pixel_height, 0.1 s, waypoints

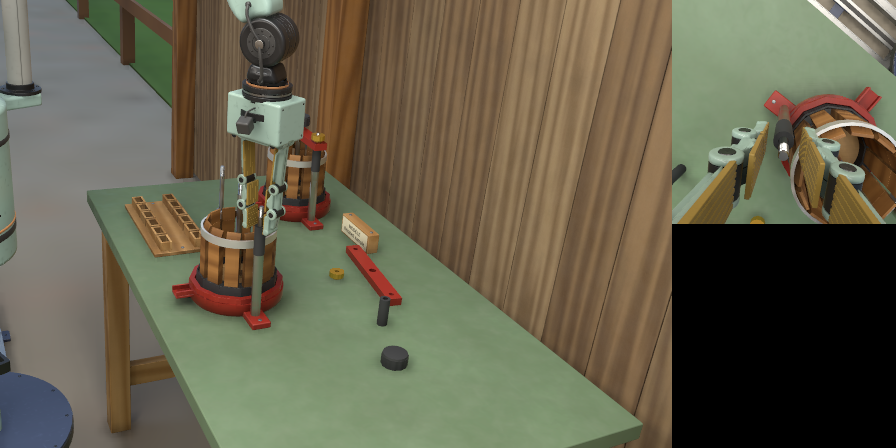R -88 605 1369, 1 100 0, -84 0 55, 36. Base. Camera 832, 4 40 91, 100 -9 0

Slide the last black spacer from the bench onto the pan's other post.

R263192278499500500500 B500500500
